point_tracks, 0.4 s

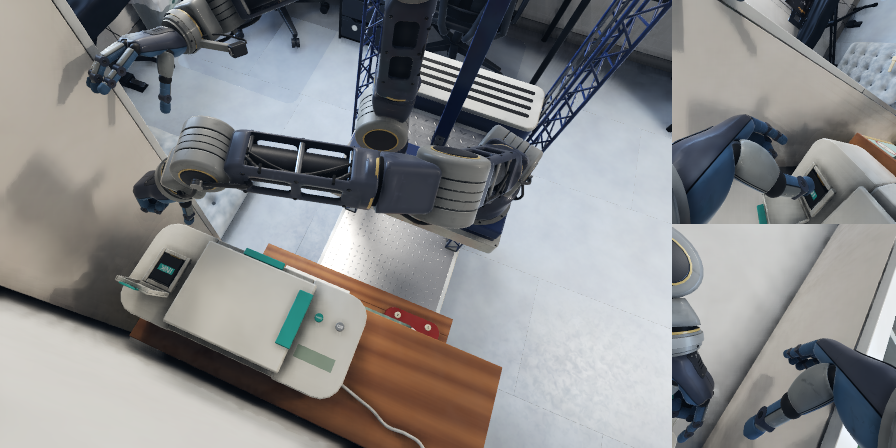R -296 -187 589, -34 93 16, -49 -3 -87, 81, tips 13 -11 103, 18 89 104, 3 90 105, -11 90 102. L -277 -21 666, -11 60 79, 92 36 -14, 35, tips 13 -7 105, 12 -72 106, 5 -37 62, -9 -34 55. Camera 838, 2 -41 -91
0: (156.7, 14.8, 0.570)
1: (164.2, 106.3, 0.633)
2: (100.8, 85.3, 0.545)
3: (0.013, -0.011, 0.103)
4: (0.018, 0.089, 0.104)
5: (0.003, 0.090, 0.105)
6: (-0.011, 0.090, 0.102)
10: (151.7, 158.5, 0.571)
11: (184.0, 216.3, 0.663)
12: (155.6, 204.7, 0.670)
13: (0.013, -0.007, 0.105)
14: (0.012, -0.072, 0.106)
15: (0.005, -0.037, 0.062)
16: (-0.009, -0.034, 0.055)

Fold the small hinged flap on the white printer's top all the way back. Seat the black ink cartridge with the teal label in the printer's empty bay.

done
